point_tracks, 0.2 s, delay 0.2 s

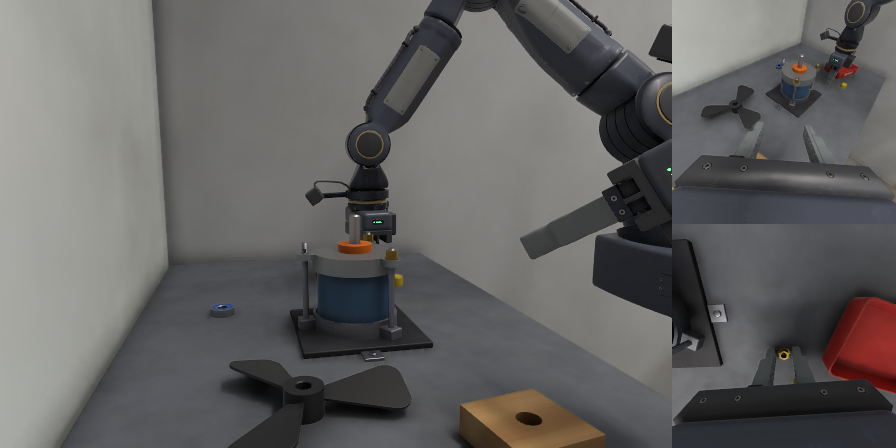R 52 94 817, 1 99 15, -23 -14 96, 24. L 188 11 427, -64 45 63, 65 -12 75, 56. Base. Camera 235, -1 -99 -15
0: (366.3, 208.1, 0.799)
1: (370.3, 283.2, 0.796)
2: (362.7, 276.6, 0.838)
10: (704.9, 163.7, 0.352)
11: (564.6, 229.9, 0.455)
12: (536.3, 242.3, 0.399)
base: (0.000, 0.000, 0.000)

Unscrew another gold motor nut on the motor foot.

0: (366.8, 171.2, 0.789)
1: (367.3, 247.3, 0.786)
2: (365.7, 242.1, 0.829)
10: (704.7, 163.8, 0.352)
11: (564.4, 230.0, 0.455)
12: (536.1, 242.4, 0.399)
